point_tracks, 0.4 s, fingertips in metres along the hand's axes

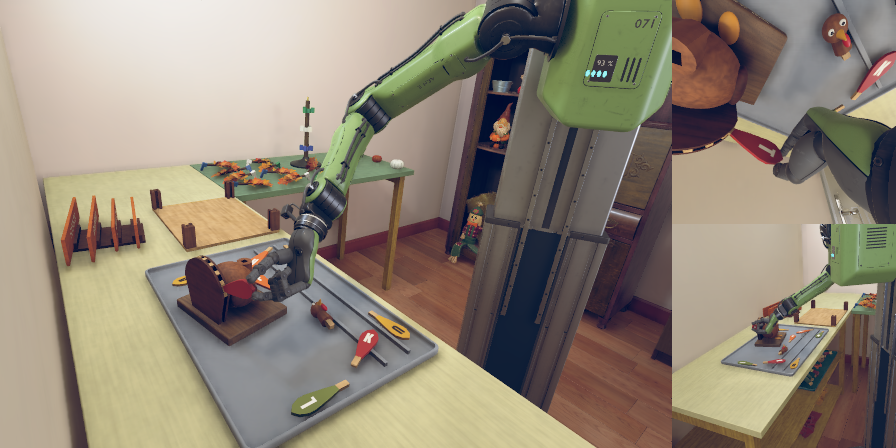R -135 105 654, -66 25 -70, 26 96 10, 5, tips 15 32 125, 15 62 126, 6 43 74, -10 40 66. Base. Camera 495, 6 -93 -37
0: (306.2, 261.9, 0.738)
1: (253.6, 277.9, 0.652)
2: (257.7, 291.9, 0.655)
3 thumb: (0.015, 0.032, 0.125)
4 index: (0.015, 0.062, 0.126)
5 middle: (0.006, 0.043, 0.074)
6 ring: (-0.010, 0.040, 0.066)
base: (0.000, 0.000, 0.000)

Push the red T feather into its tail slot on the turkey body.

0: (309.3, 260.8, 0.736)
1: (256.1, 274.6, 0.650)
2: (261.9, 294.1, 0.654)
3 thumb: (0.015, 0.024, 0.125)
4 index: (0.015, 0.068, 0.125)
5 middle: (0.006, 0.043, 0.075)
6 ring: (-0.010, 0.040, 0.067)
